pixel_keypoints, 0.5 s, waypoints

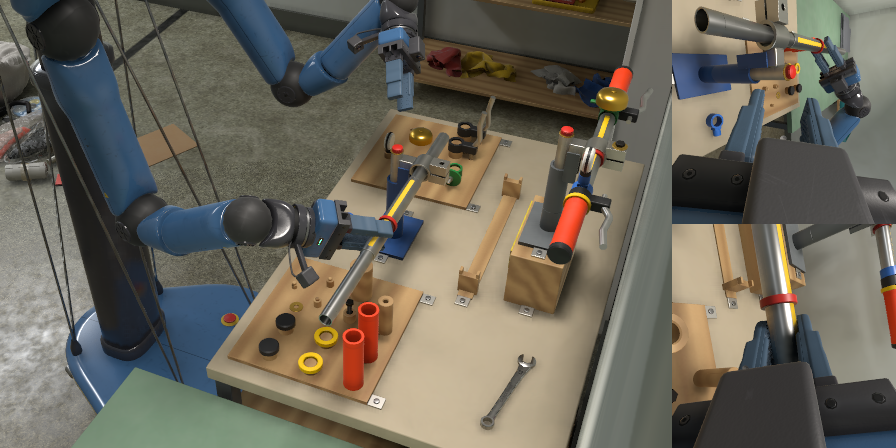R 72 19 1415, 93 11 35, 34 -60 -72, 25. L 118 -231 1602, -1 93 -38, -44 -34 -83, 37. Base. Camera 1088, -1 -77 -64

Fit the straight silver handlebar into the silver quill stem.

R501448552564465544568454558 L562229500557301500569322500 B500500500
